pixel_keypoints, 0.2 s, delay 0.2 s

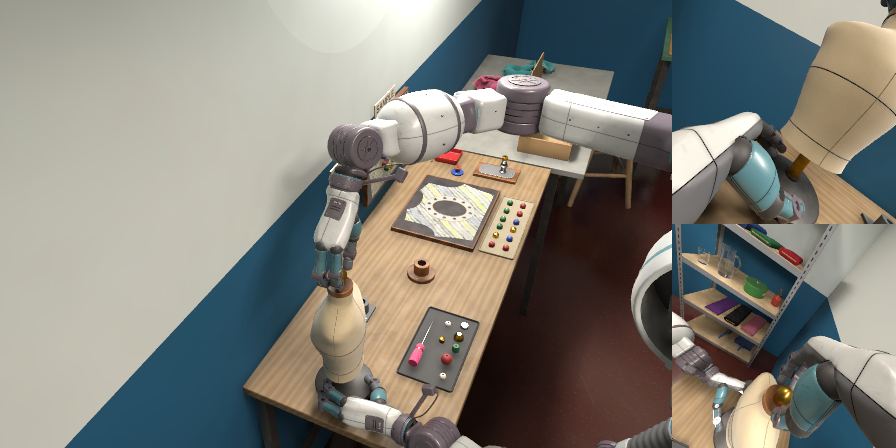R 9 95 1158, 4 79 62, -48 56 -67, 36, tips 22 30 153, 34 86 154, 8 86 154. L 31 371 1331, -26 -24 94, 97 -6 25, 80, tips 24 -9 154, 30 -108 155, 8 -111 155. Base. Camera 1919, -4 -79 -61

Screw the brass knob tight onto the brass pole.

R500498499502558498503581497t500502500i500495500m501496500 L528783502532736501492744503t497501500i500500500m498502500 B500500500
